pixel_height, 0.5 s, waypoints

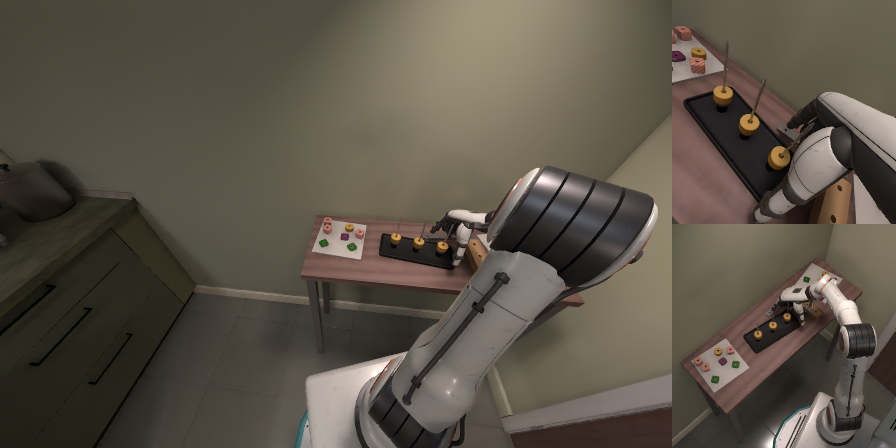R 393 615 544, -18 98 -3, -15 0 99, 98, tips 21 -15 175, 21 146 177, 8 62 105, -14 57 93, -30 56 83. Base. Camera 683, 0 69 73, 100 0 0

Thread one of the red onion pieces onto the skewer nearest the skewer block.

R453242080500502497477t500517501i500486501m500500500r500500500l500500501
